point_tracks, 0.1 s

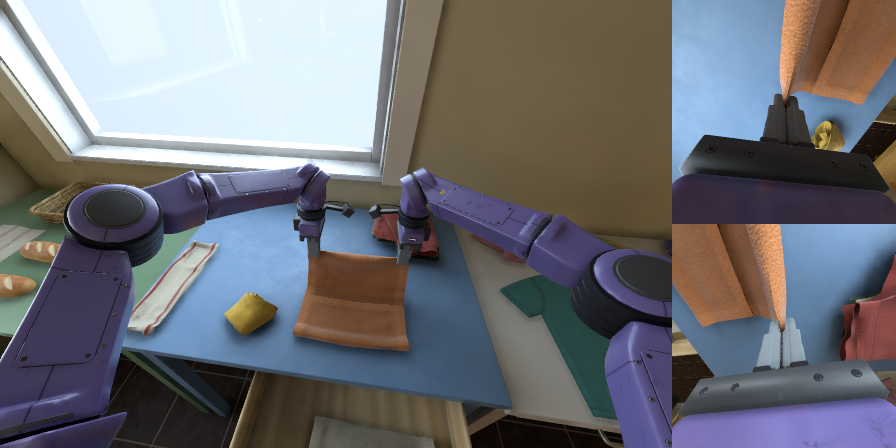R 177 92 663, -1 80 60, 13 -60 79, 6. L -59 74 683, -1 80 60, -12 60 -79, 6. Base. Head 9 41. Camera 1452, 0 -75 -66
0: (410.4, 221.4, 0.591)
1: (402.0, 261.1, 0.653)
2: (401.1, 254.1, 0.674)
10: (311.4, 214.2, 0.611)
11: (312.6, 253.3, 0.673)
12: (314.4, 246.8, 0.694)
base: (0.000, 0.000, 0.000)
head: (0.151, 0.721)

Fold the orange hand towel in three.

0: (410.8, 222.5, 0.588)
1: (402.2, 262.2, 0.650)
2: (401.3, 254.8, 0.672)
10: (310.9, 215.2, 0.608)
11: (312.2, 254.3, 0.671)
12: (314.0, 247.5, 0.692)
